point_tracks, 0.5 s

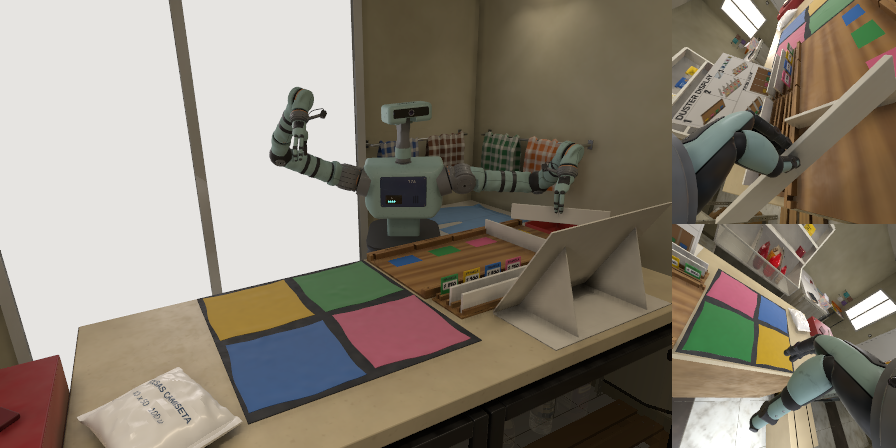R -113 -231 1516, 5 95 31, -15 31 -94, 81, tips 13 -10 103, 18 89 104, 3 90 105. L 758 -50 1540, 5 95 30, 49 -28 83, 4, tips 13 -29 105, 18 -45 106, 4 -46 106. Base. Camera 589, -5 -95 -31
0: (298.5, 117.7, 1.479)
1: (304.3, 151.8, 1.563)
2: (297.8, 156.9, 1.468)
3: (0.013, -0.010, 0.103)
4: (0.018, 0.089, 0.104)
5: (0.003, 0.090, 0.105)
10: (561.0, 173.7, 1.504)
11: (557.8, 207.5, 1.550)
12: (557.2, 209.3, 1.530)
13: (0.013, -0.029, 0.105)
14: (0.018, -0.045, 0.106)
15: (0.004, -0.046, 0.106)
base: (0.000, 0.000, 0.000)

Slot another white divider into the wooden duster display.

0: (298.5, 117.7, 1.479)
1: (304.3, 151.9, 1.563)
2: (297.8, 156.9, 1.468)
10: (557.5, 172.3, 1.545)
11: (555.1, 205.4, 1.589)
12: (552.8, 206.7, 1.576)
13: (0.014, -0.037, 0.103)
14: (0.018, -0.039, 0.104)
15: (0.003, -0.043, 0.104)
